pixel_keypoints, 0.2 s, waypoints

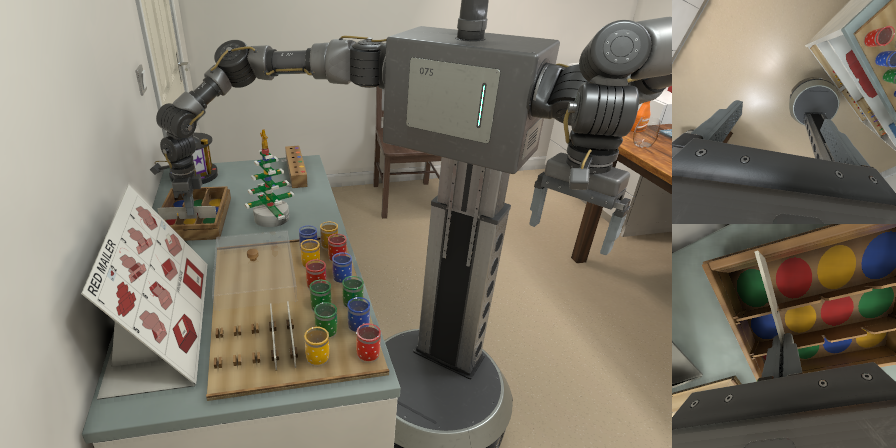R -441 -42 1496, 1 85 52, -6 -52 85, 2. L 389 13 820, 1 85 52, -69 -37 62, 110. Base. Camera 801, -1 -85 -52

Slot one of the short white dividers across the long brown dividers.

R348428502355483505355479500
